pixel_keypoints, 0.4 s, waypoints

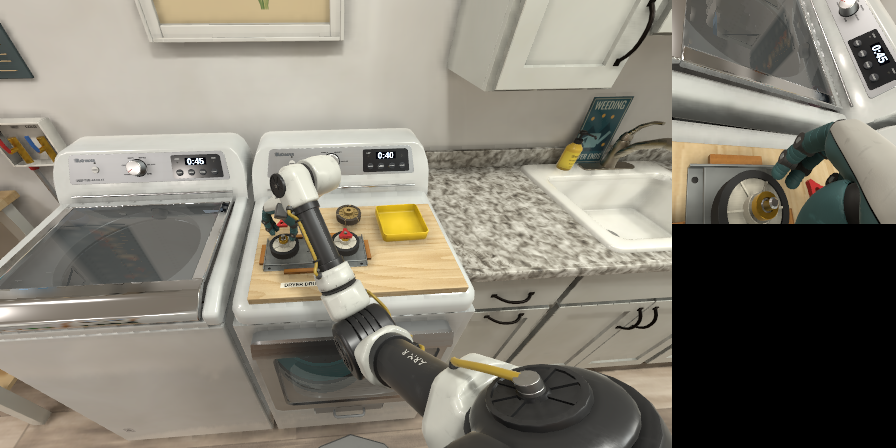R -134 22 716, 0 73 68, -88 -33 35, 39, tips 15 20 125, 24 74 126, 7 74 125, -10 40 65, -21 39 59. Base. Head -33 40. Camera 1544, 0 -76 -65

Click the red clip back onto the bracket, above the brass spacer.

R437419549454483543433472543t500500500i500500500m500500500r500500500l500500501 B500500500
